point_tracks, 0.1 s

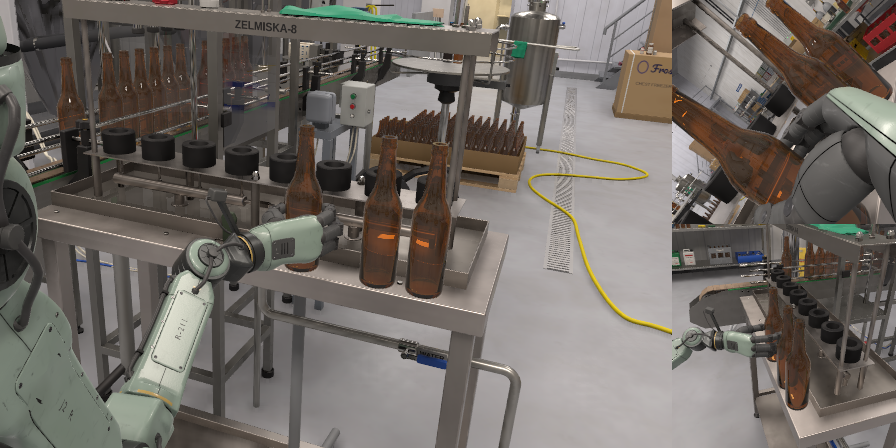R -57 -22 1134, 9 -33 94, 100 7 -7, 62, tips 21 14 149, 28 95 150, 6 95 150, -17 93 145. Camera 498, 6 -93 -36
0: (293.2, 234.1, 1.021)
1: (280.9, 209.5, 1.137)
2: (325.8, 212.5, 1.131)
3: (0.021, 0.014, 0.149)
4: (0.028, 0.095, 0.150)
5: (0.006, 0.095, 0.150)
6: (-0.017, 0.093, 0.145)

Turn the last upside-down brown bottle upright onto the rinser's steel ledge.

0: (293.2, 235.0, 1.020)
1: (280.8, 210.4, 1.136)
2: (326.0, 213.4, 1.130)
4: (0.028, 0.096, 0.150)
5: (0.006, 0.096, 0.150)
6: (-0.017, 0.094, 0.145)
